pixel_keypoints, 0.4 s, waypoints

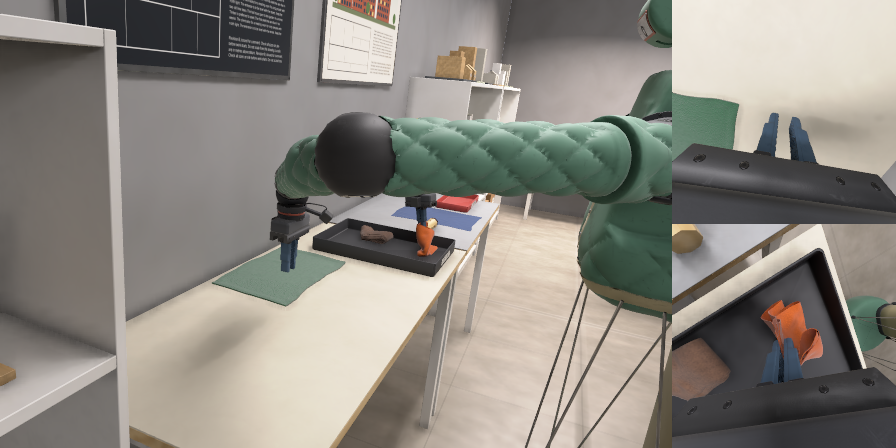R 326 5 1941, 8 98 19, 76 6 -65, 3. L -115 99 1231, -8 96 27, -41 22 -89, 17. Base. Camera 618, 8 -96 -28

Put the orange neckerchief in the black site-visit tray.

R562462521575504508577503512 L455488500 B500500500
